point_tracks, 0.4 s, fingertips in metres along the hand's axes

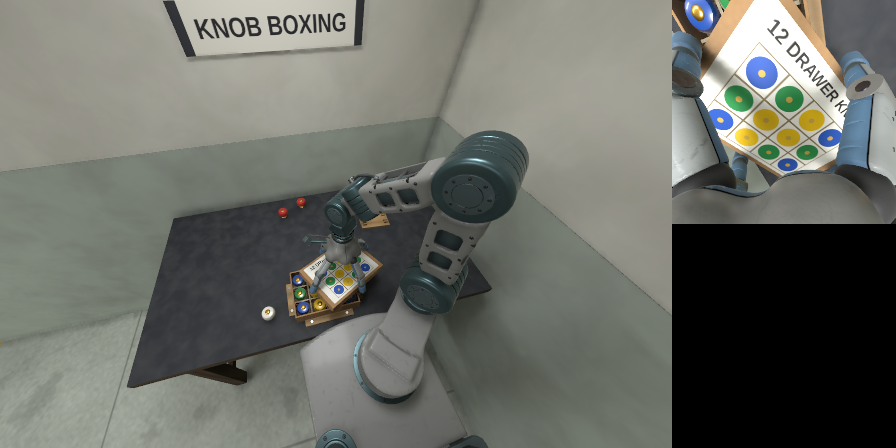R 18 144 718, 0 70 72, 74 -48 47, 160, tips 0 -114 145, 93 0 157, 0 115 143, -91 0 158. Base. Camera 740, 0 -64 -77
0: (341.2, 244.2, 0.632)
1: (318.7, 285.0, 0.675)
2: (359.8, 252.5, 0.760)
3 thumb: (0.000, -0.114, 0.145)
4 index: (0.093, 0.000, 0.157)
5 middle: (0.000, 0.115, 0.143)
6 ring: (-0.091, 0.000, 0.158)
base: (0.000, 0.000, 0.000)

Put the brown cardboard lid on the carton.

0: (328.6, 252.3, 0.621)
1: (301.2, 286.0, 0.679)
2: (353.8, 265.5, 0.734)
3 thumb: (0.000, -0.110, 0.147)
4 index: (0.080, 0.000, 0.162)
5 middle: (0.000, 0.106, 0.149)
6 ring: (-0.080, 0.000, 0.162)
